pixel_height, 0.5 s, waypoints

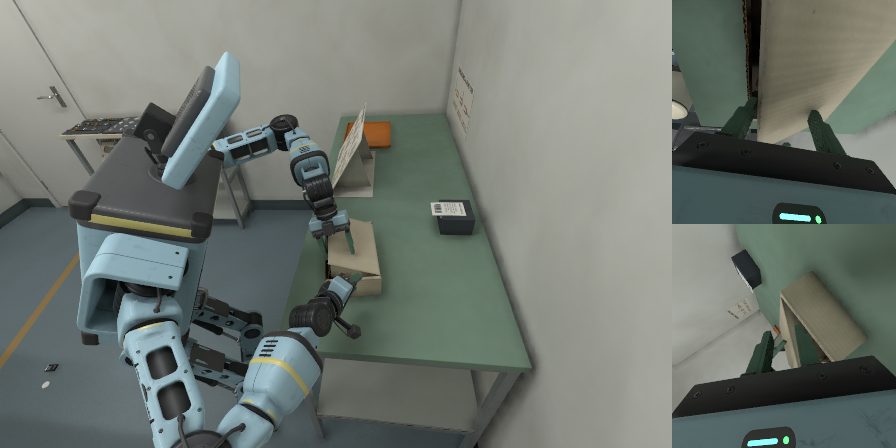R -7 669 545, 47 40 79, -43 88 -20, 30. L -49 680 674, 20 92 -34, 98 -21 1, 71. Base. Camera 802, -5 64 76, 100 8 0

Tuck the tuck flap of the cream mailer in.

R363282158489511502500 L338252119500500501499 B500500500
